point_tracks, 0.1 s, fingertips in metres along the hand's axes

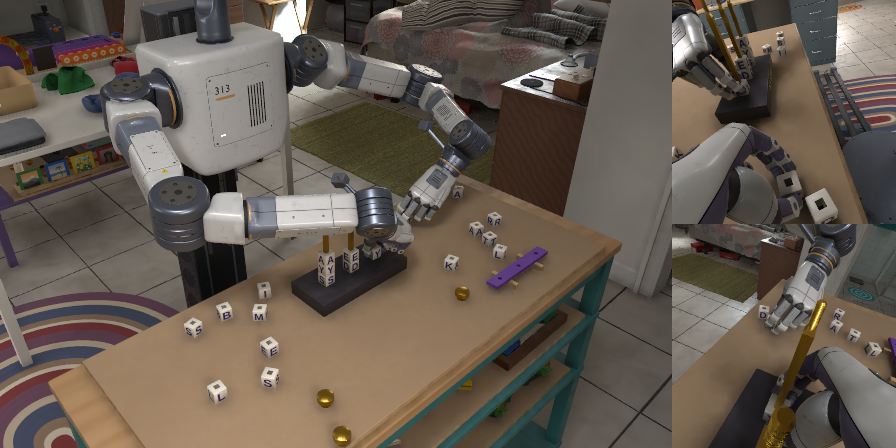R 81 51 1229, -26 62 74, 72 -38 57, 19, tips 15 29 124, 24 64 125, 6 63 125, -10 43 56, -22 42 51. L 166 -23 1402, -34 66 68, 54 -45 71, 22, tips 15 -28 125, 24 -64 126, 6 -65 125, -10 -41 65, -21 -40 59. Base. Camera 1564, -1 -85 -53
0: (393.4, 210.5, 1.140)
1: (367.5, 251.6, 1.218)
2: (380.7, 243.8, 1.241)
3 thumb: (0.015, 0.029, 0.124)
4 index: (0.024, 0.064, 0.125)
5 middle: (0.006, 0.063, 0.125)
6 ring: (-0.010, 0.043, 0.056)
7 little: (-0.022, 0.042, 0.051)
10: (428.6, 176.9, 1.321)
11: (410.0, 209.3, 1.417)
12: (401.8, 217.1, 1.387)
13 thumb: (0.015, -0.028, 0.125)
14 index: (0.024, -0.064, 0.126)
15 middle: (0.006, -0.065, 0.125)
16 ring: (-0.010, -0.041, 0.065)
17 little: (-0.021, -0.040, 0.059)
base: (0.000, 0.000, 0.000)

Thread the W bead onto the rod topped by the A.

0: (393.4, 211.0, 1.140)
1: (366.9, 252.5, 1.216)
2: (381.4, 243.9, 1.241)
3 thumb: (0.015, 0.026, 0.124)
4 index: (0.024, 0.068, 0.125)
5 middle: (0.006, 0.066, 0.125)
7 little: (-0.021, 0.042, 0.050)
10: (428.4, 176.9, 1.322)
11: (408.5, 210.7, 1.412)
12: (403.3, 215.7, 1.393)
13 thumb: (0.015, -0.033, 0.123)
14 index: (0.024, -0.061, 0.125)
15 middle: (0.006, -0.064, 0.124)
16 ring: (-0.010, -0.041, 0.066)
